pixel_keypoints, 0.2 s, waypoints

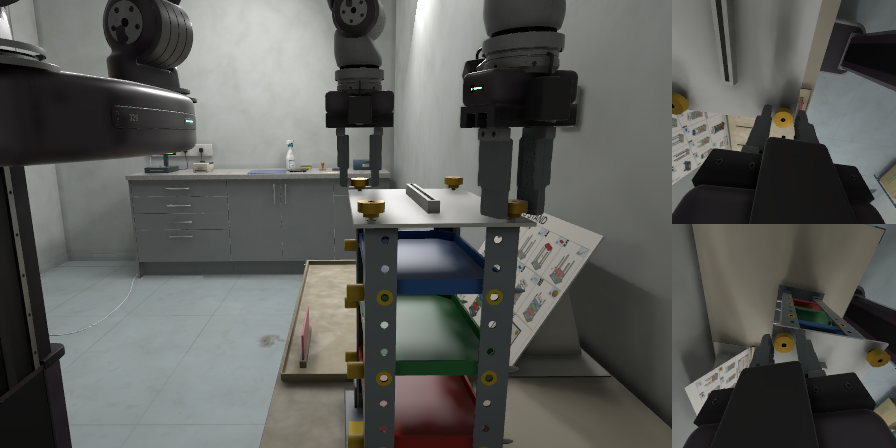R 173 -20 440, 2 98 21, -93 9 -34, 34. L 35 -68 665, 1 98 20, -100 0 4, 34. Base. Camera 444, -1 -98 -20

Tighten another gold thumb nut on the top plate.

R682277500682461524665474473 L522306500506432480537429521 B500500500
